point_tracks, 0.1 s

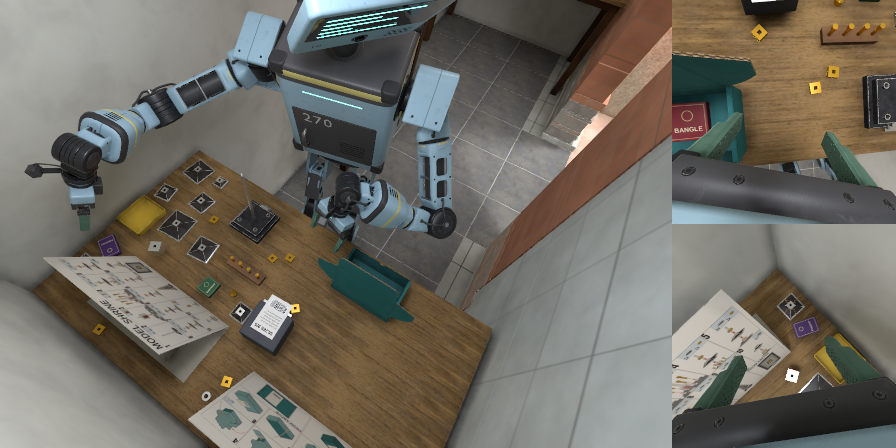R -675 -37 918, -45 59 67, -44 -80 41, 99. L -34 39 1081, -32 64 70, -64 -69 34, 100. Base. Camera 1116, 6 -50 -86
0: (78.8, 178.5, 0.837)
1: (84.3, 227.1, 0.893)
2: (78.4, 191.9, 0.943)
10: (336.5, 209.7, 0.998)
11: (312.2, 222.1, 1.102)
12: (336.5, 249.1, 1.061)
base: (0.000, 0.000, 0.000)

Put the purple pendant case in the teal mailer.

0: (78.9, 178.8, 0.837)
1: (84.4, 227.4, 0.893)
2: (78.5, 192.2, 0.942)
10: (336.7, 210.0, 0.997)
11: (312.4, 222.4, 1.101)
12: (336.7, 249.3, 1.061)
base: (0.000, -0.021, -0.002)
